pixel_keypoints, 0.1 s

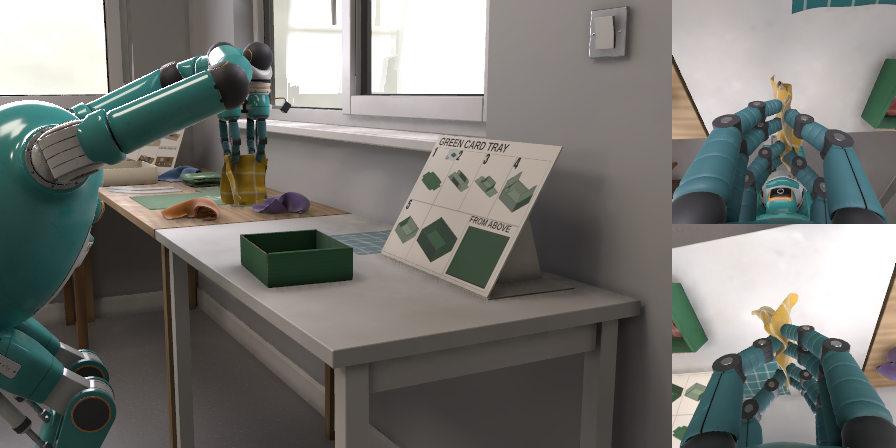R -246 -163 1881, 8 98 20, -35 -16 92, 0, tips 0 -10 146, 12 4 146, -12 5 147. L -190 -168 1902, -1 99 16, 34 15 -93, 0, tips 0 9 146, 12 -10 147, -12 -7 147. Base. Camera 365, -1 -99 -17

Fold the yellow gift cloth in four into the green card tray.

R392323500t500512494i500492496m500490495 L422322500423396500421396500t500487493i500510496m500510495 B500500500
